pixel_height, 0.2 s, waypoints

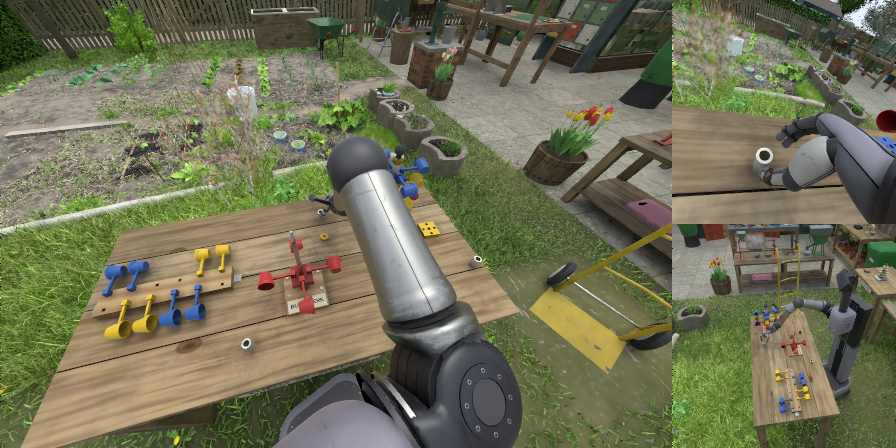R -42 587 563, -48 87 14, 28 0 96, 40, tips 12 13 104, 20 66 105, 5 66 105, -8 34 55. Base. Head -33 50. Camera 645, 0 77 64, 100 0 0

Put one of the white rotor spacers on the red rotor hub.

R321210043500500500494t500503500i500497500m500497500r500500500 B500500500 E501500
